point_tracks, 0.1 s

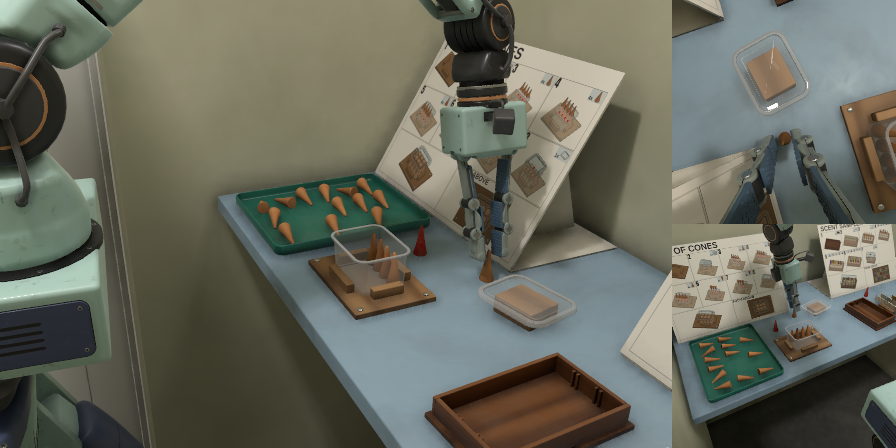R 203 24 949, 9 97 21, -93 16 -33, 22. Camera 476, 0 -91 -42
0: (483.4, 151.7, 0.923)
1: (500.6, 238.7, 0.956)
2: (473.6, 243.8, 0.942)

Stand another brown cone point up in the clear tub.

0: (494.2, 153.6, 0.902)
1: (502.1, 238.1, 0.953)
2: (475.1, 243.2, 0.939)
